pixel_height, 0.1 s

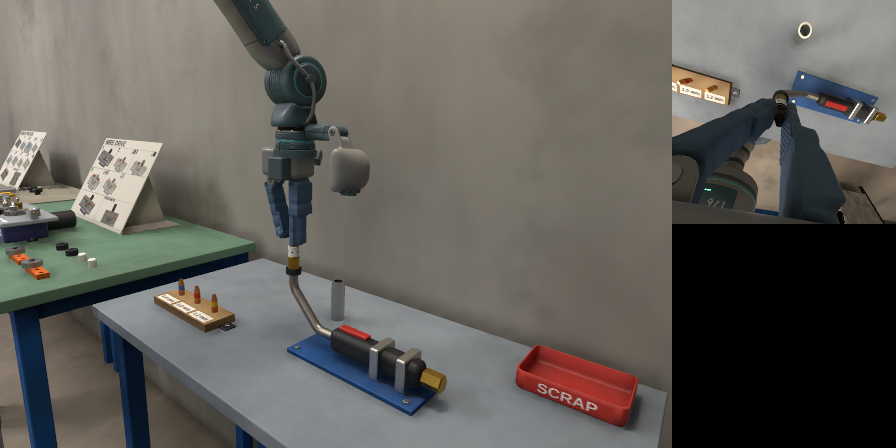R -64 184 692, 1 100 -1, 76 -1 -65, 10. Camera 369, 1 22 97, 100 -2 0

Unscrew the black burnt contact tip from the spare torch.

R295236185500497500490
